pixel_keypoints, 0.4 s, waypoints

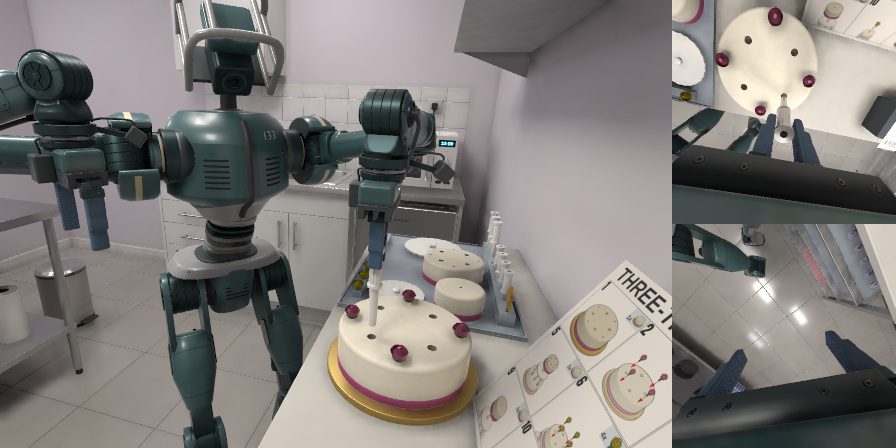R -367 10 539, -4 95 30, 76 22 -61, 110. L 62 49 560, -3 95 30, -26 29 -92, 23. Base. Camera 438, 4 -95 -30

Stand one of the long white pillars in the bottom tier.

R235384500 L544469521537589525541574514 B500500500
